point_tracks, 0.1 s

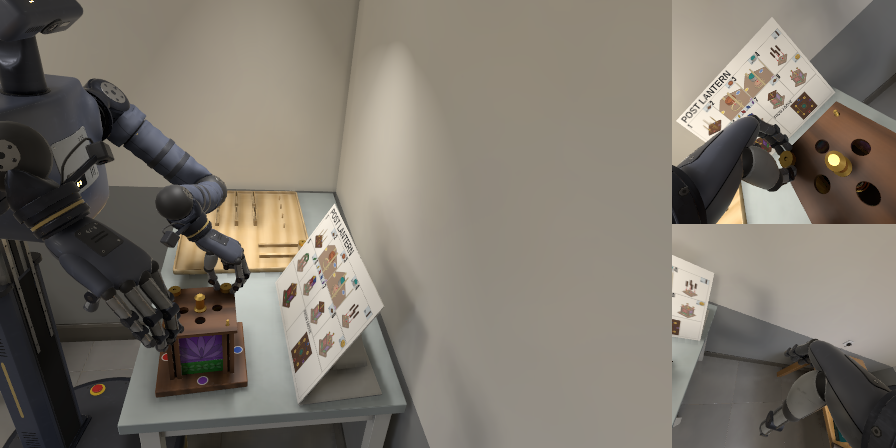R -254 114 548, -11 86 50, 96 23 -18, 96, tips 15 -12 123, 21 106 124, 4 106 125, -13 107 122, -28 104 102. L -250 140 998, -11 86 49, -99 -8 -7, 22, tips 15 -28 125, 23 -64 125, 6 -66 125, -10 -40 66, -21 -39 60. Base. Camera 817, 11 -86 -50
0: (117.6, 233.3, 0.488)
1: (91.1, 302.8, 0.559)
2: (172.6, 327.3, 0.538)
3: (0.015, -0.012, 0.123)
4: (0.021, 0.106, 0.124)
5: (0.004, 0.106, 0.125)
6: (-0.013, 0.107, 0.122)
7: (-0.028, 0.104, 0.102)
10: (223.8, 239.9, 0.940)
11: (215.3, 284.0, 0.997)
12: (233.9, 285.3, 1.000)
13: (0.015, -0.028, 0.125)
14: (0.023, -0.064, 0.125)
15: (0.006, -0.066, 0.125)
16: (-0.010, -0.040, 0.066)
17: (-0.021, -0.039, 0.060)
base: (0.000, 0.000, 0.000)

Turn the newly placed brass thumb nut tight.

0: (118.2, 232.8, 0.489)
1: (91.7, 302.4, 0.559)
2: (173.1, 326.8, 0.538)
10: (223.6, 240.3, 0.940)
11: (219.2, 284.3, 0.999)
12: (229.8, 285.0, 1.001)
13: (0.017, -0.043, 0.120)
14: (0.022, -0.059, 0.123)
15: (0.006, -0.059, 0.122)
16: (-0.010, -0.040, 0.063)
17: (-0.021, -0.039, 0.056)
